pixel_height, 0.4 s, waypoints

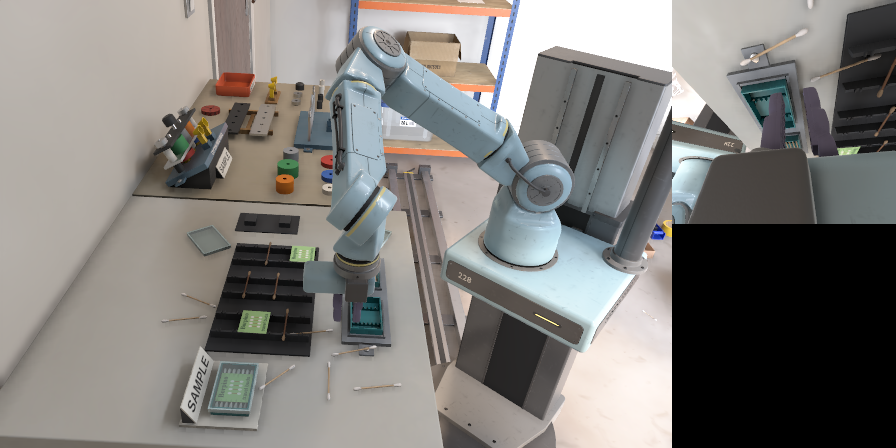R 56 584 647, 1 100 0, -100 1 1, 18. Camera 639, 3 54 84, 100 -5 0

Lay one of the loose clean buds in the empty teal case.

R337358039501502501500
